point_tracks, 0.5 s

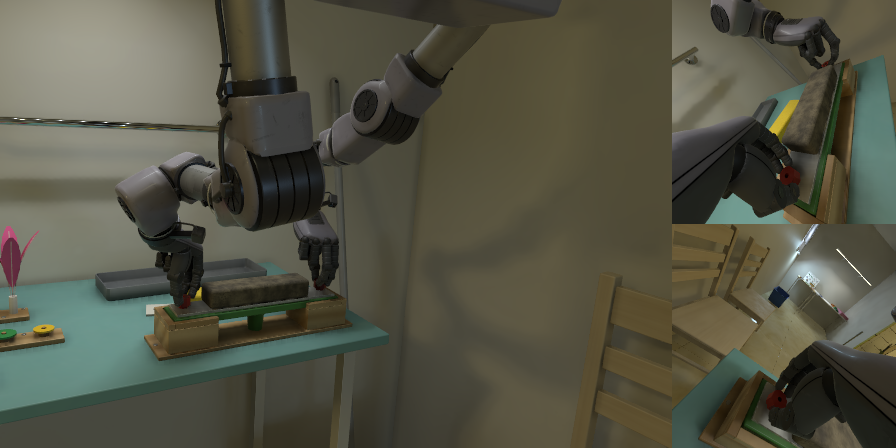R -32 107 1125, -9 99 12, 47 14 -87, 22, tips 15 28 125, 22 66 126, 5 64 126, -12 43 56, -28 40 51. L -267 123 974, -11 96 28, -19 25 -95, 22, tips 16 -28 124, 22 -65 125, 5 -64 125, -12 -43 56, -28 -40 51. Base. Camera 431, 7 -98 -20
0: (324.1, 217.2, 1.111)
1: (314.5, 273.6, 1.143)
2: (323.9, 278.3, 1.107)
3: (0.015, 0.028, 0.125)
4: (0.022, 0.066, 0.126)
5: (0.005, 0.064, 0.126)
6: (-0.012, 0.043, 0.056)
7: (-0.028, 0.040, 0.051)
10: (185.0, 228.1, 0.941)
11: (177.3, 297.8, 0.954)
12: (188.1, 289.0, 0.994)
13: (0.016, -0.028, 0.124)
14: (0.022, -0.065, 0.125)
15: (0.005, -0.064, 0.125)
16: (-0.012, -0.043, 0.056)
17: (-0.028, -0.040, 0.051)
base: (0.000, 0.000, 0.000)

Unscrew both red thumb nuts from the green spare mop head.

0: (328.7, 214.4, 1.102)
1: (326.2, 270.3, 1.146)
2: (313.5, 274.5, 1.100)
3: (0.015, 0.023, 0.124)
4: (0.023, 0.071, 0.126)
5: (0.005, 0.070, 0.126)
6: (-0.012, 0.040, 0.063)
7: (-0.027, 0.038, 0.058)
10: (178.9, 222.3, 0.940)
11: (166.6, 290.1, 0.963)
12: (197.2, 286.5, 0.982)
13: (0.015, -0.023, 0.125)
14: (0.023, -0.071, 0.125)
15: (0.005, -0.070, 0.125)
16: (-0.012, -0.040, 0.064)
17: (-0.028, -0.039, 0.056)
